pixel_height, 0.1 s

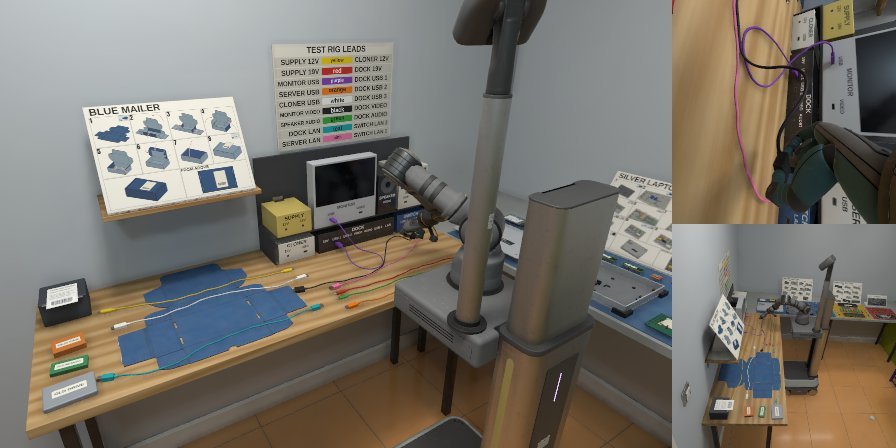R 281 688 1457, 23 81 53, -92 0 39, 8, tips 14 25 90, 16 53 92, 6 38 52. Base. Camera 753, 0 40 92, 100 1 0

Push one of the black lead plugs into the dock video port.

R403237065500477500492t501510495i500490495m500501499 B500500500
